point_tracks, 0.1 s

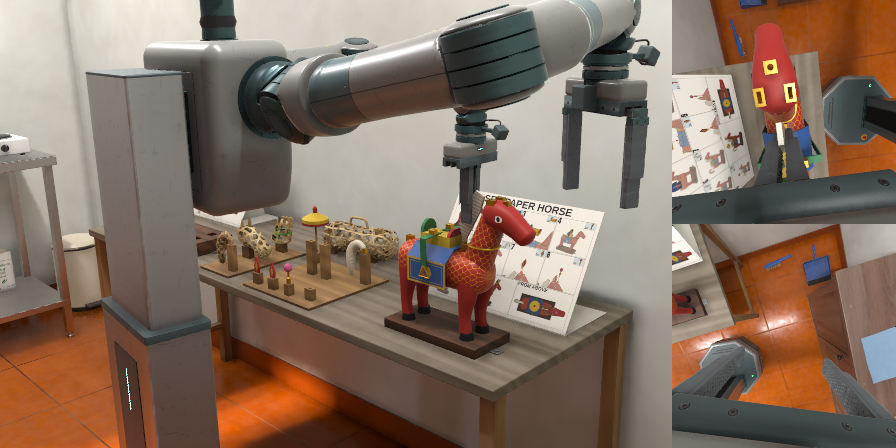R 395 -51 1111, 4 96 26, 31 24 -92, 128. L 289 -16 1602, 2 96 27, -74 20 -64, 6. Base. Camera 1427, -4 -96 -26
0: (602.2, 109.1, 1.080)
1: (568.2, 180.0, 1.179)
2: (630.6, 199.4, 1.043)
10: (469.3, 161.4, 1.570)
11: (464.1, 217.0, 1.594)
12: (471.5, 214.7, 1.611)
base: (0.000, 0.000, 0.000)

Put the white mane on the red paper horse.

0: (602.0, 109.0, 1.080)
1: (568.2, 180.0, 1.179)
2: (630.6, 199.3, 1.043)
10: (469.3, 161.5, 1.570)
11: (462.0, 217.7, 1.589)
12: (473.4, 214.2, 1.615)
